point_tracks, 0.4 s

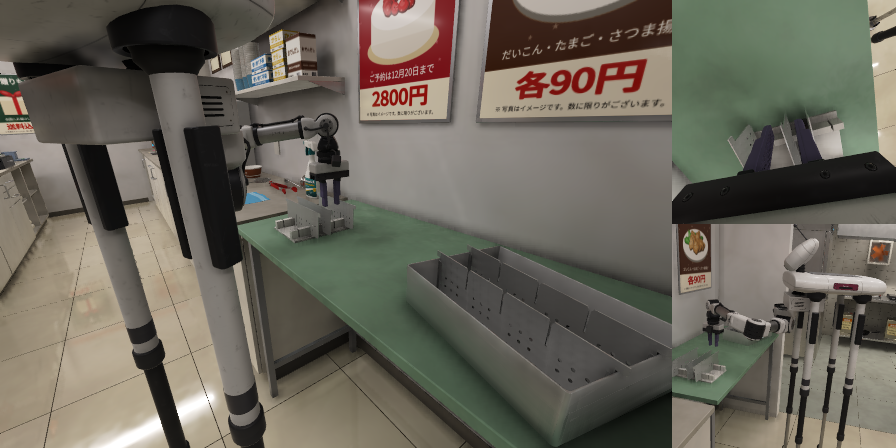R -16 -70 943, 4 94 33, -88 19 -44, 30. Base. Camera 376, -4 -94 -33
0: (327.9, 161.0, 0.904)
1: (336.9, 199.1, 0.954)
2: (322.6, 201.7, 0.932)
base: (0.000, 0.000, 0.000)

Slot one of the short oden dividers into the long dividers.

0: (309.4, 157.8, 1.002)
1: (318.4, 192.3, 1.054)
2: (305.3, 194.7, 1.030)
